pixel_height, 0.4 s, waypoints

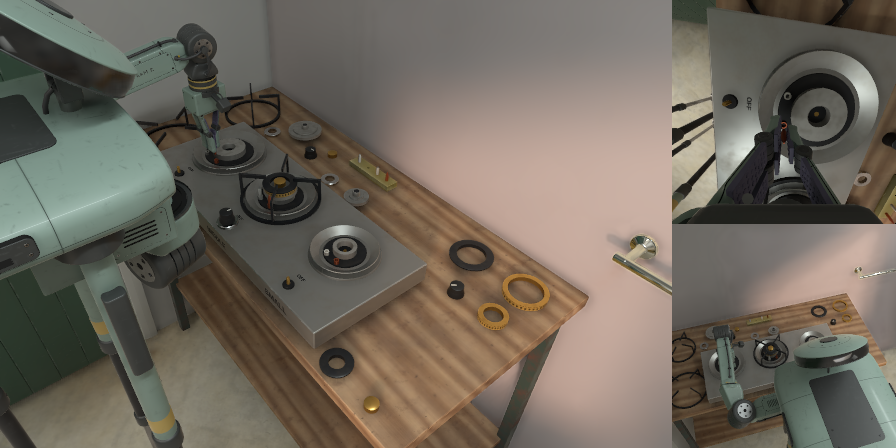R -295 714 1137, 0 100 0, 70 0 72, 6. Base. Camera 840, 1 65 76, 100 -1 0

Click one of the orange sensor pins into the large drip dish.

R211142123500500500494 B500500500
